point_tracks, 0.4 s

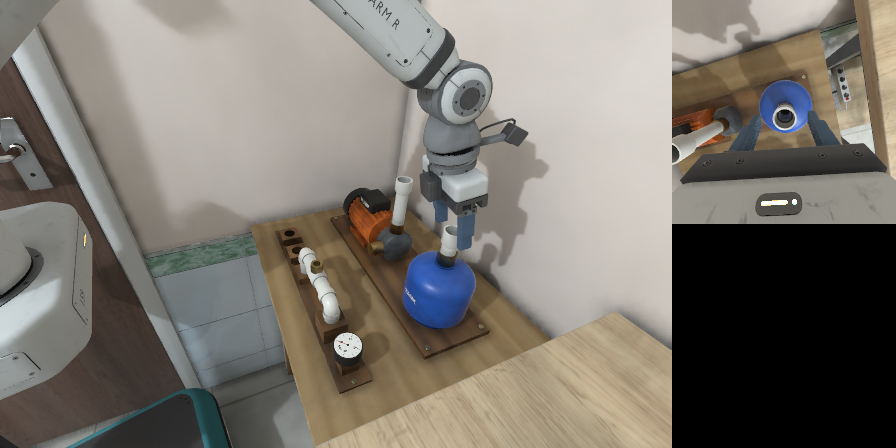R 195 7 515, 22 77 60, 19 57 -80, 67. Base. Camera 514, 1 -82 -57
0: (451.4, 164.0, 0.443)
1: (439.1, 213.1, 0.549)
2: (464.8, 243.1, 0.480)
base: (0.000, 0.000, 0.000)

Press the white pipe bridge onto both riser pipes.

0: (393.3, 154.0, 0.445)
1: (398.8, 204.7, 0.550)
2: (390.6, 236.8, 0.483)
